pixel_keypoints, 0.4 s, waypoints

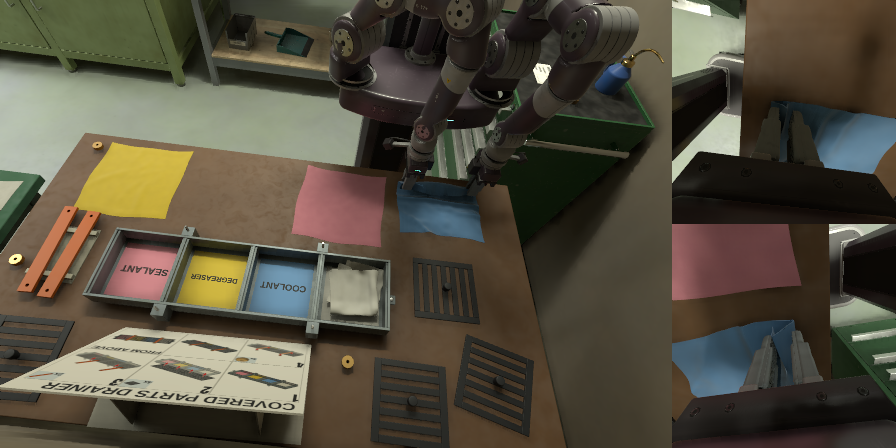R 217 -127 1029, -8 53 84, 8 -84 54, 21. L 416 -107 1036, -8 53 85, -8 84 -53, 14. Base. Camera 812, 8 -53 -85

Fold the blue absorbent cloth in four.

R582386489571438488571419493 L654398489637448486635430494 B500500500
